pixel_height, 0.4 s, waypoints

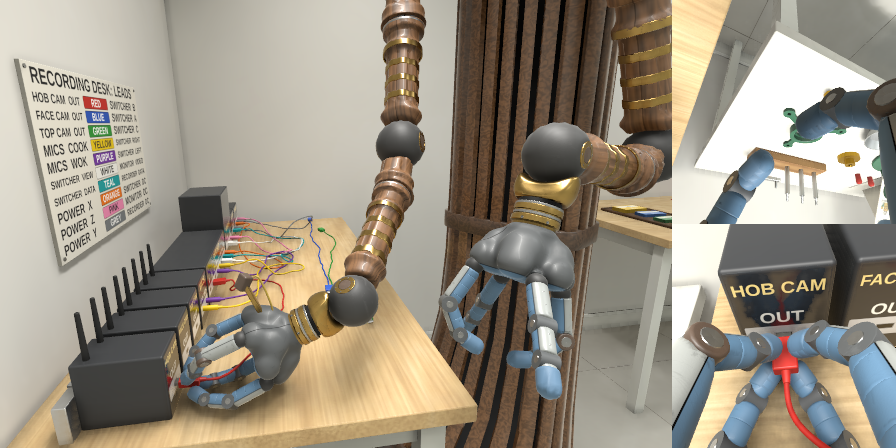R -237 394 559, -91 40 -12, 22 69 69, 14, tips 0 -16 176, 18 -1 177, -2 18 178, -19 3 178. L 196 306 461, -33 91 -26, 94 30 -15, 32, tips 0 26 163, 144 0 160, 0 -26 162, -146 0 158. Base. Camera 436, -1 25 97, 100 3 0

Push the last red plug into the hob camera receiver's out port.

R187380039500500499486t500512493i479501488m503478486r523498486 L492358129500500500501t500500500i503500497m500500500r500500500 B500500500
